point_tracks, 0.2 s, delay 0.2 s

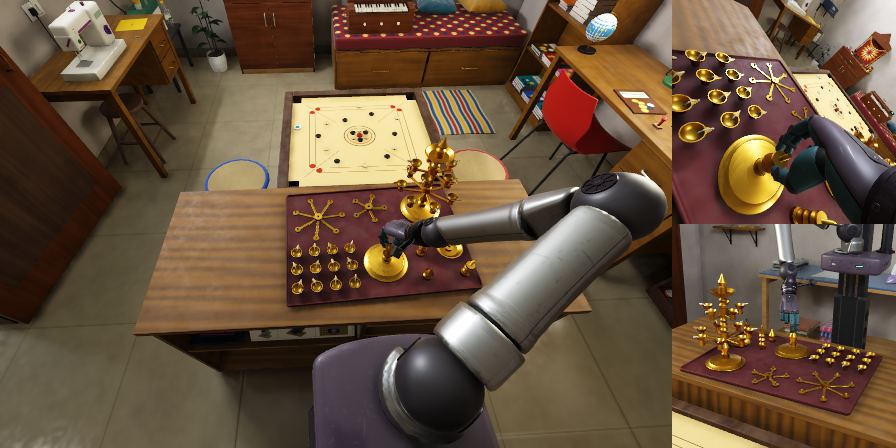R 172 73 954, -1 59 81, -57 -67 48, 20, tips 15 27 124, 24 62 125, 6 62 125, -10 41 57, -22 41 52. Base. Head -6 54. Camera 1712, 0 -58 -81
0: (395.0, 224.1, 0.857)
1: (392.8, 250.3, 0.944)
2: (384.6, 241.6, 0.963)
3: (0.015, 0.027, 0.124)
4: (0.024, 0.062, 0.125)
5: (0.006, 0.062, 0.125)
6: (-0.010, 0.041, 0.057)
7: (-0.022, 0.041, 0.052)
base: (0.000, 0.000, 0.000)
head: (-0.099, 0.951)

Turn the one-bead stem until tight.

0: (395.0, 224.2, 0.857)
1: (387.7, 249.0, 0.948)
2: (389.7, 242.8, 0.961)
3: (0.019, 0.058, 0.112)
4: (0.021, 0.047, 0.119)
5: (0.006, 0.047, 0.118)
6: (-0.010, 0.042, 0.056)
7: (-0.021, 0.041, 0.052)
head: (-0.099, 0.950)
